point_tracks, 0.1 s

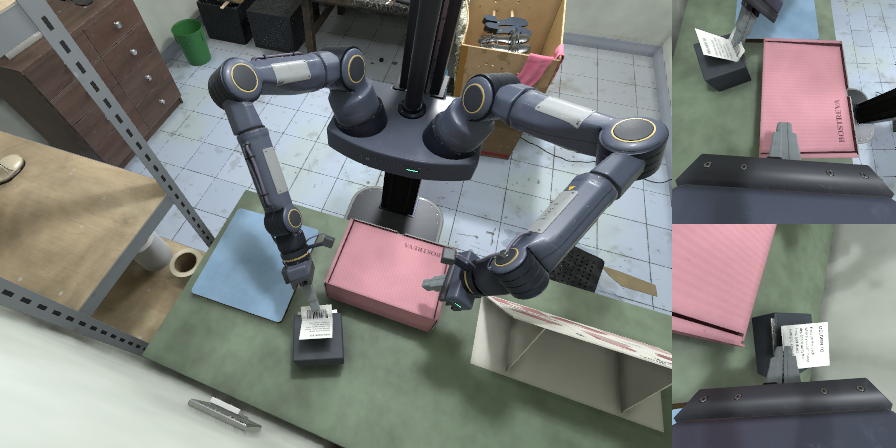R -52 199 855, 32 93 20, 0 21 -98, 0. L 208 136 777, -45 24 86, 43 -78 45, 0. Base. Camera 933, -5 -52 -85
0: (297.3, 259.8, 0.831)
1: (314.0, 302.2, 0.865)
2: (313.5, 305.8, 0.845)
10: (470.4, 278.2, 0.675)
11: (429.4, 280.0, 0.782)
12: (426.7, 287.7, 0.773)
base: (0.000, 0.000, 0.000)

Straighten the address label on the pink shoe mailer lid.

0: (295.9, 255.7, 0.809)
1: (313.3, 299.1, 0.844)
2: (312.8, 302.8, 0.825)
10: (470.3, 278.1, 0.674)
11: (429.3, 279.9, 0.782)
12: (426.6, 287.7, 0.773)
